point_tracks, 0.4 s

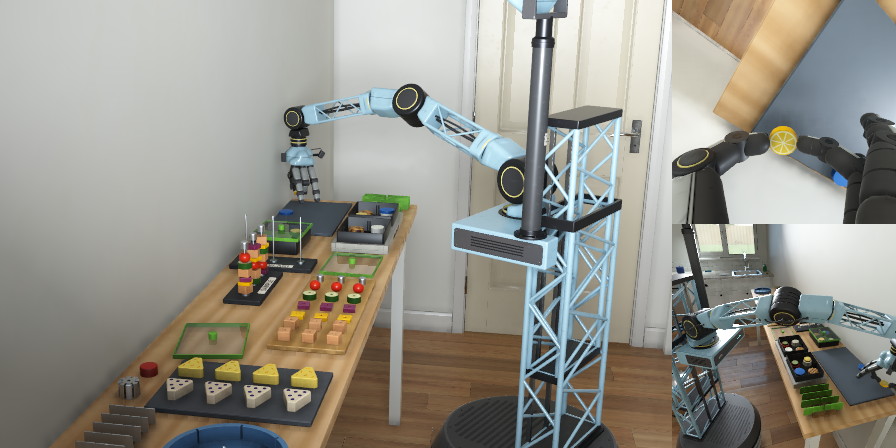R -135 -113 3201, 0 97 25, 38 23 -90, 31, tips 0 -29 157, 30 105 171, 0 25 160, -30 106 170. Base. Camera 1688, 0 -96 -27
0: (297.8, 159.7, 3.172)
1: (295.6, 190.8, 3.224)
2: (300.4, 193.5, 3.178)
3: (0.000, -0.029, 0.157)
4: (0.030, 0.105, 0.171)
5: (0.000, 0.025, 0.160)
6: (-0.030, 0.106, 0.170)
base: (0.000, 0.000, 0.000)

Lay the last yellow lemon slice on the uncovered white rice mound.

0: (302.3, 151.2, 3.111)
1: (301.6, 183.6, 3.154)
2: (303.9, 185.4, 3.120)
3: (0.000, -0.027, 0.157)
5: (0.000, 0.022, 0.159)
